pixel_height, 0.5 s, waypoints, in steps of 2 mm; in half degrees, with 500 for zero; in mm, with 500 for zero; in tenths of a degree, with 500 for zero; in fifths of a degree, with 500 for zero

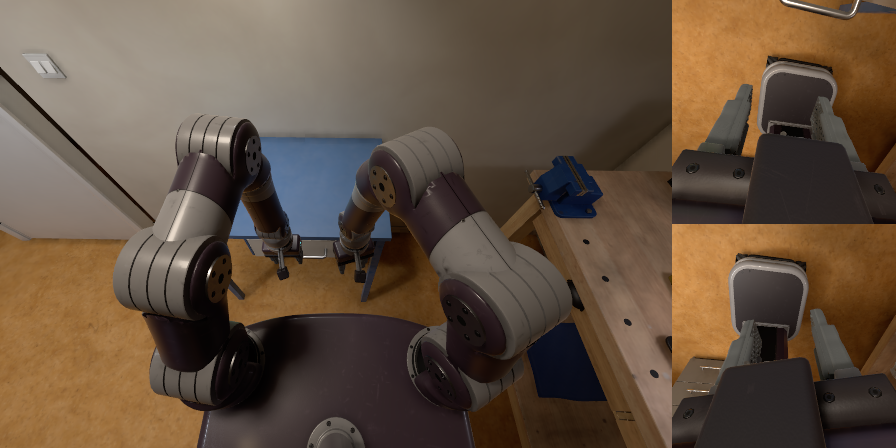R 44 728 318, 0 100 -1, 95 0 30, 50. L -140 756 351, 1 100 9, 100 -1 -1, 60. Base. Head 0 58. Camera 1642, 0 85 53, 100 0 0

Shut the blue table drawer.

done
